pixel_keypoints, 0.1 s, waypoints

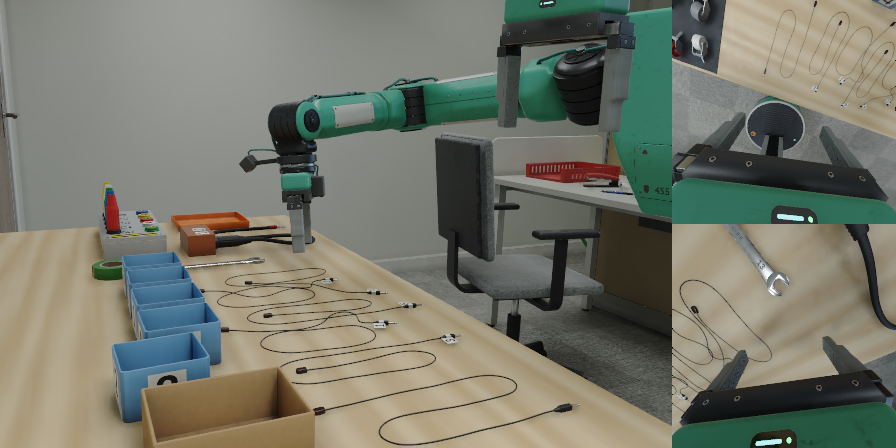R -59 30 1063, 6 99 10, 5 -11 99, 110. L 219 -106 598, -1 98 20, -54 -17 82, 110. Camera 1082, 1 -98 -20

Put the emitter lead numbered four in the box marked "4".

R462427487461536483469524485 L726153501666337501776343501
